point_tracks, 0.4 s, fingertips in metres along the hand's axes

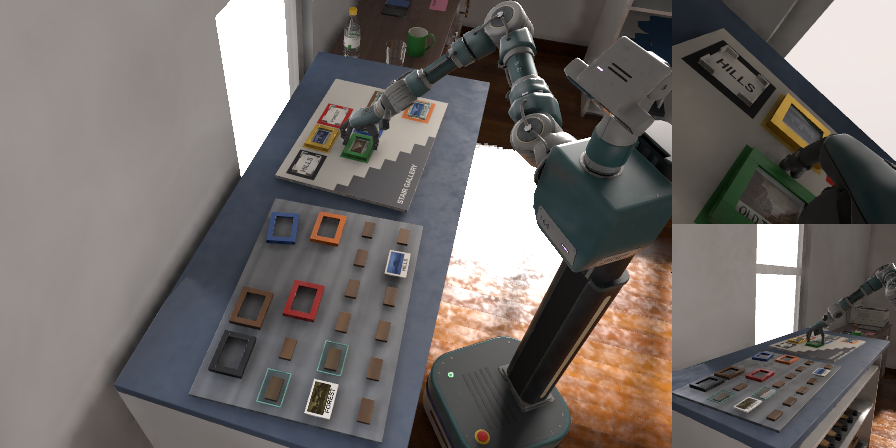R 76 -246 1693, 1 62 78, -95 -24 20, 77, tips 15 4 125, 23 96 127, 7 96 126, -10 43 56, -22 42 51. Base. Camera 1144, 1 -66 -75
0: (361.2, 111.4, 1.599)
1: (375.4, 145.5, 1.683)
2: (344.8, 138.6, 1.703)
3 thumb: (0.015, 0.004, 0.125)
4 index: (0.023, 0.096, 0.127)
5 middle: (0.007, 0.096, 0.126)
6 ring: (-0.010, 0.043, 0.056)
7 little: (-0.022, 0.042, 0.051)
base: (0.000, 0.000, 0.000)

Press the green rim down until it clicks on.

0: (360.9, 107.4, 1.597)
1: (376.1, 143.7, 1.676)
2: (342.1, 135.4, 1.699)
3 thumb: (0.015, -0.004, 0.125)
4 index: (0.024, 0.103, 0.125)
5 middle: (0.007, 0.097, 0.126)
6 ring: (-0.010, 0.042, 0.061)
7 little: (-0.021, 0.040, 0.056)
